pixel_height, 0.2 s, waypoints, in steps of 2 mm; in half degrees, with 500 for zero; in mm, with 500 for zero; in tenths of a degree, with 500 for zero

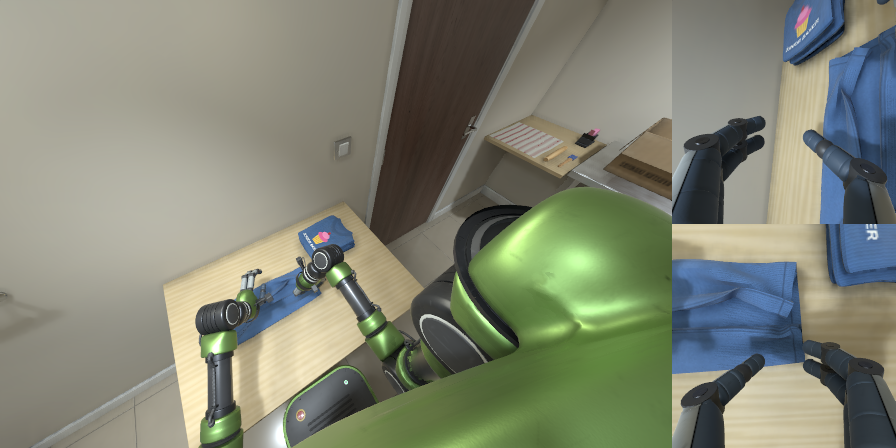R -98 802 345, -7 98 20, 83 -5 56, 41, tips 0 -30 145, 12 29 147, -12 28 147. L -265 727 335, 0 45 89, 29 86 -43, 41, tips 0 30 145, 12 -28 147, -12 -29 147. Base. Camera 1737, 0 78 63, 100 0 0

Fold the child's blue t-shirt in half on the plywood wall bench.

R309286466495505500501t500500500i500500500m500499500 L260276503490467477499t500500500i500501500m500501500 B500501500
